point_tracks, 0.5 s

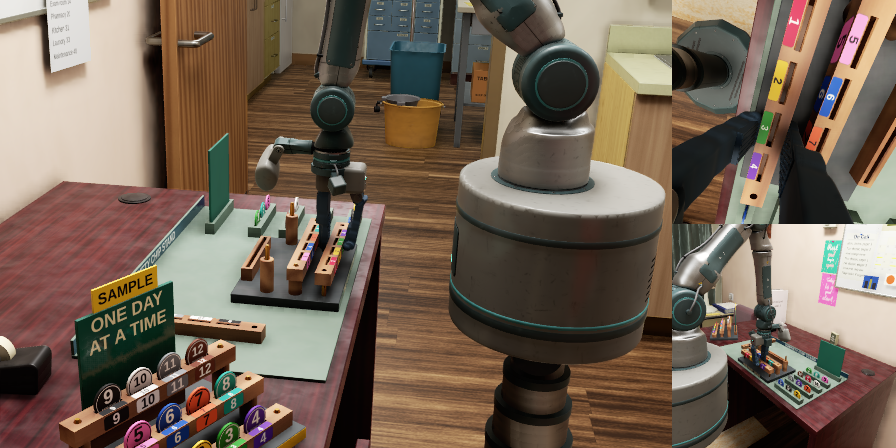R -12 34 1512, -3 94 35, -99 -8 12, 26. Base. Camera 616, 3 -94 -35
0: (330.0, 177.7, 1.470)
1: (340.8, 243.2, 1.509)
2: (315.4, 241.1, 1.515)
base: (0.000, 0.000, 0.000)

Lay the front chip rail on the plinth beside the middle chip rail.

0: (329.8, 184.6, 1.475)
1: (333.4, 249.2, 1.515)
2: (322.3, 248.2, 1.517)
